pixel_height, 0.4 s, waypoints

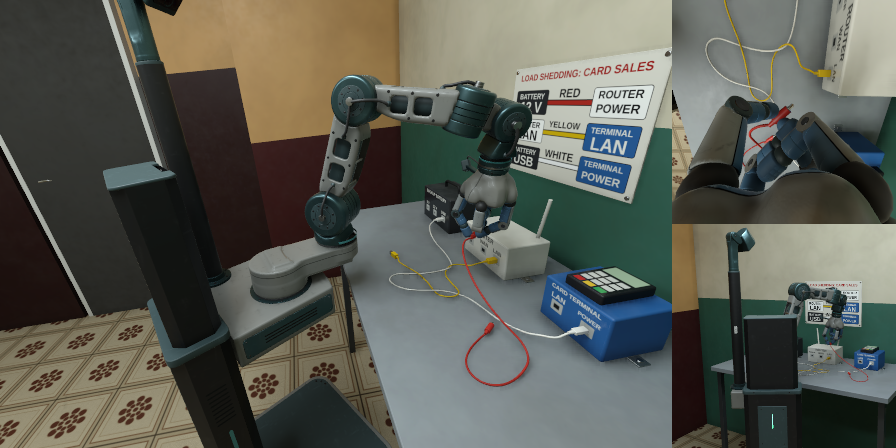R 305 327 643, -2 99 17, 81 12 -58, 4, tips 0 -23 158, -22 0 96, 0 0 150, 16 0 128. Base. Camera 497, -4 39 92, 99 10 0

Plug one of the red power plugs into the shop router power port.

R460218168491535485496t500507497i499500501m500495497r503500497 B500500500
